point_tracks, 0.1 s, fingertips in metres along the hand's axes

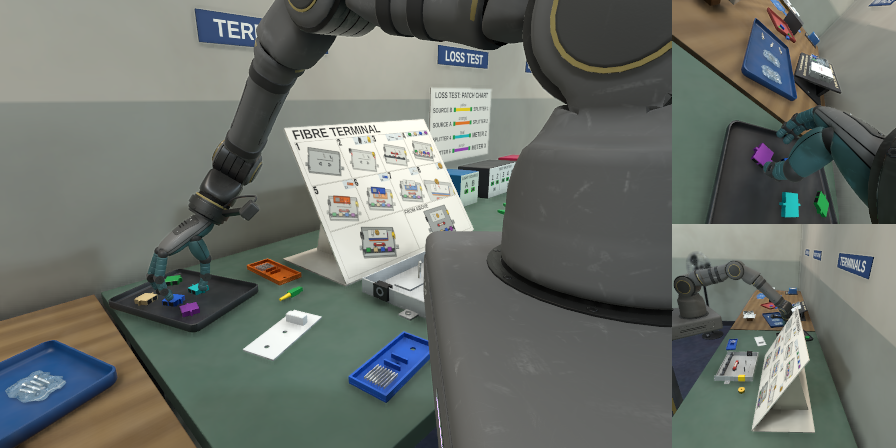R -237 101 597, 3 96 26, -87 16 -47, 37, tips 12 14 104, 20 64 105, 5 64 105. Base. Camera 292, -5 -96 -27
0: (173.1, 213.0, 0.566)
1: (203.1, 283.0, 0.610)
2: (164.6, 291.7, 0.583)
3 thumb: (0.012, 0.014, 0.104)
4 index: (0.020, 0.064, 0.105)
5 middle: (0.005, 0.064, 0.105)
base: (0.000, 0.000, 0.000)

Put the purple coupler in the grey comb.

0: (174.9, 221.0, 0.568)
1: (205.2, 289.7, 0.614)
2: (167.0, 299.1, 0.587)
